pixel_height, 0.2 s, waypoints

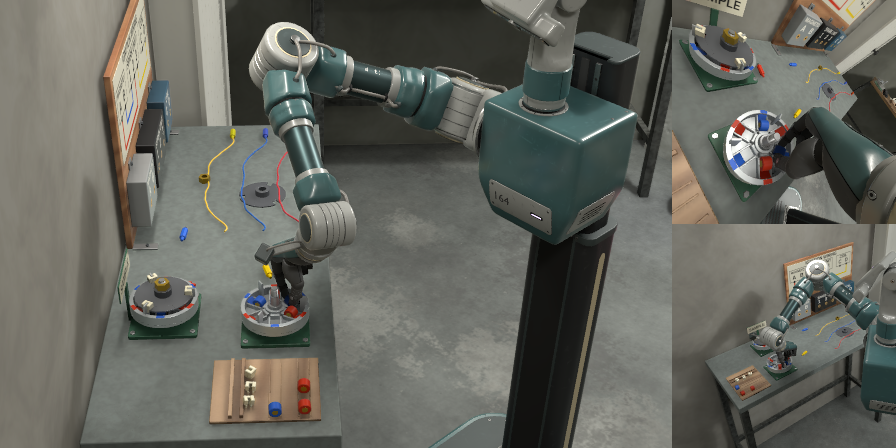R -72 1009 1298, 2 100 -1, -53 2 85, 4, tips 15 33 124, 16 58 125, 7 45 63, -10 43 56, -22 42 51. Base. Camera 1063, 0 55 83, 100 -1 0

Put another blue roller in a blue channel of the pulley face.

R288294054500500500501t500499500i500501500m500500500r500500500l500500500 B500500500
